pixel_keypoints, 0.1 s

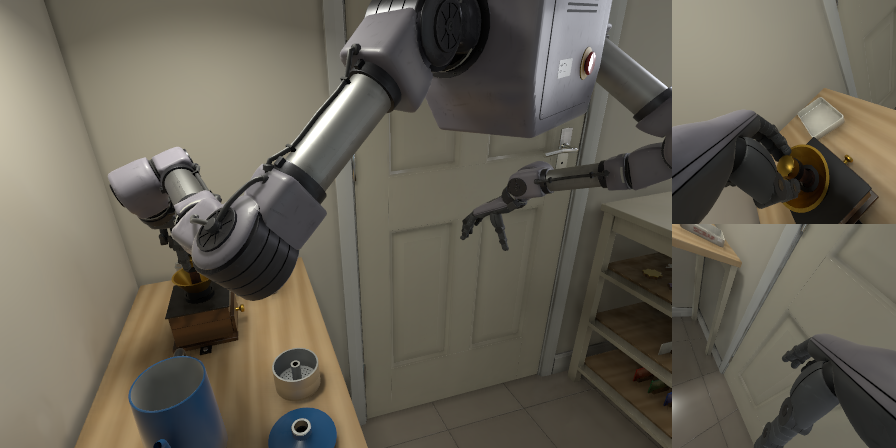R 412 46 1081, 7 91 41, -69 -25 68, 96, tips 15 -12 123, 26 105 124, 5 106 125, -16 106 122, -40 102 103. L -307 73 819, 6 92 40, 5 39 -92, 33, tips 15 -23 124, 23 -71 126, 5 -71 125, -11 -40 66, -27 -38 59. Base. Camera 1360, -7 -91 -41

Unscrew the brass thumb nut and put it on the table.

R650463500667532500627515500 L342470500347556506362541494t500498500i500504500m500503500r500500500l500500500 B500500500
